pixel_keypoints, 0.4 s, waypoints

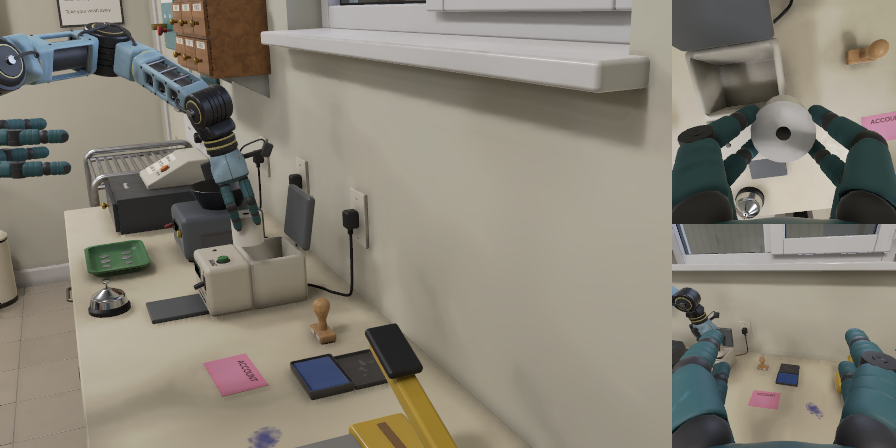R -356 -97 927, 86 -12 50, 51 22 -83, 112, tips 19 -66 131, 19 66 131, -19 66 131, -19 -66 131. L -175 -14 1445, 26 91 32, 21 27 -94, 43, tips 19 30 130, 19 -30 131, -19 -30 131, -19 29 131. Camera 1447, -5 -96 -29

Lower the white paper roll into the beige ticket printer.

R121392500 L412402555432488562426480550t500487497i500521494m500522494r500480494
